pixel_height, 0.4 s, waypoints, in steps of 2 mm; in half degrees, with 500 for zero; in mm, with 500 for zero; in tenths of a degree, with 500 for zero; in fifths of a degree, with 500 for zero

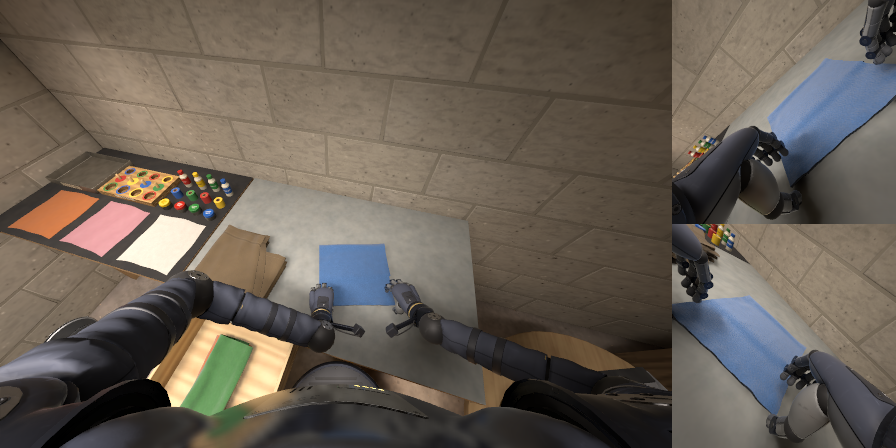R 196 784 265, -8 98 18, -23 -19 96, 51, tips 15 14 124, 21 80 125, 4 80 126, -13 81 121, -27 82 110. L -36 785 253, -9 98 18, -6 17 -98, 52, tips 15 -14 124, 21 -80 126, 4 -80 126, -12 -80 122, -28 -83 109. Base. Head 0 53. Camera 1628, 0 80 61, 100 0 0

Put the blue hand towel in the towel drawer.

R387290434490504495501t500499500i500500500m500500500r500500500l500500500 L326291434490510495501t500500500i500500500m500500500r500500500l500500500 B500500500 E500500
